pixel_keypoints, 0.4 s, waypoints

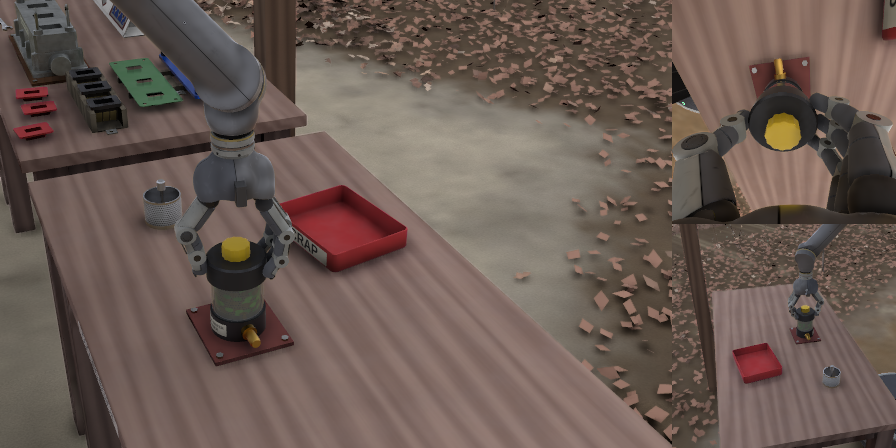R -146 49 1276, -3 86 51, 97 -11 24, 82, tips 0 -55 176, 30 41 178, 0 51 178, -30 43 178. Base. Camera 821, 3 -86 -50

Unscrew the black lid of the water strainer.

R397441500384569482415527517t500533494i500486498m500476497r500484497 B500500500
